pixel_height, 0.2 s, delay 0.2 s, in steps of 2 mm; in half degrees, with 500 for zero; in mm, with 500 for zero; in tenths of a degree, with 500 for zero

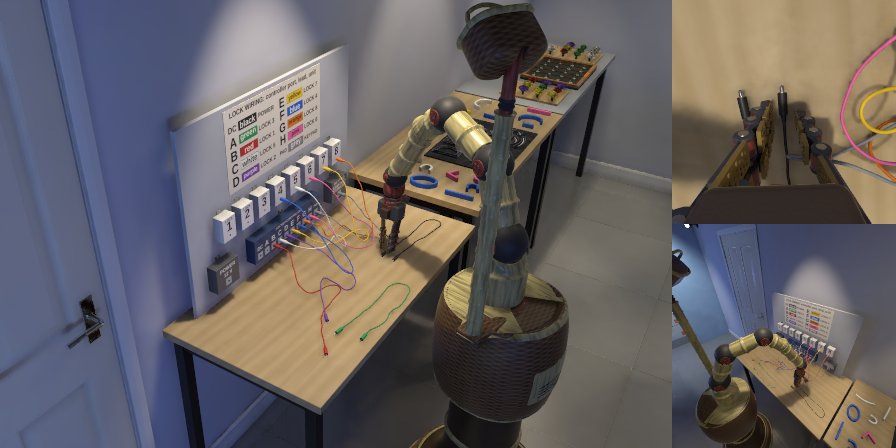R 202 1419 2088, -6 99 -8, -76 1 65, 26. Base. Camera 1453, 1 54 84, 100 -1 0

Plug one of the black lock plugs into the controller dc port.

R386247010501500500500
